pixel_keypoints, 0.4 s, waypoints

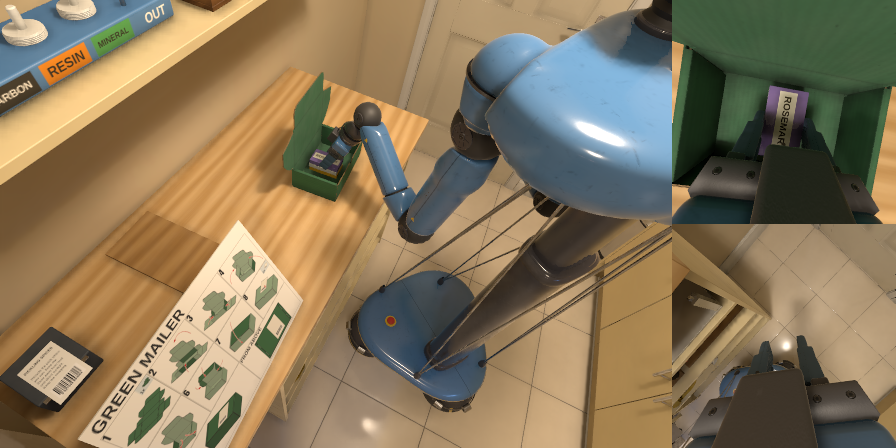R 525 -324 1379, -26 19 95, 89 -33 31, 36. L -24 -208 1164, -49 36 80, 37 -74 56, 54. Base. Camera 889, 9 -57 -82

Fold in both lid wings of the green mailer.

R659348501 L511370499497388503486414496 B500499500
